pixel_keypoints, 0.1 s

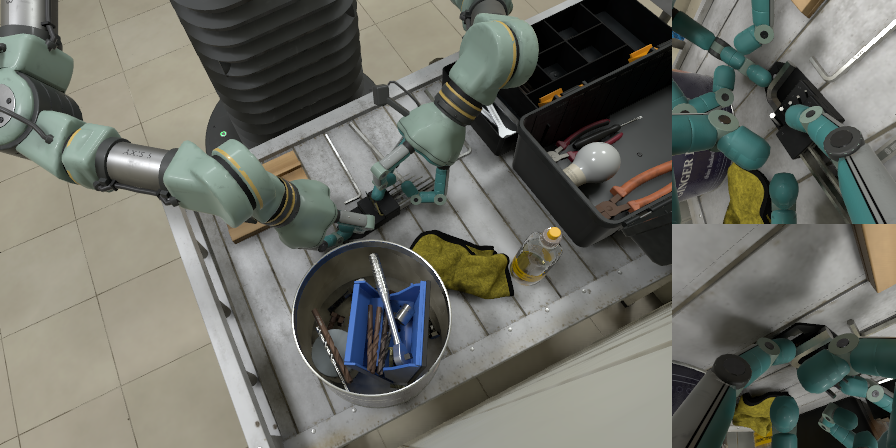R 13 12 692, 53 23 81, 50 -86 -8, 10, tips 0 1 146, 16 9 109, -16 10 108. L 71 -43 680, -54 69 48, -22 -67 71, 16, tips 0 10 151, 16 -10 108, -16 -10 108. Base. Camera 643, -12 -43 -90

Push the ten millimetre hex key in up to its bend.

R460482496502527496514497496t500499501i500500500m500500500 L604362490547441501556471490t500516505i500499500m500500500 B500500500
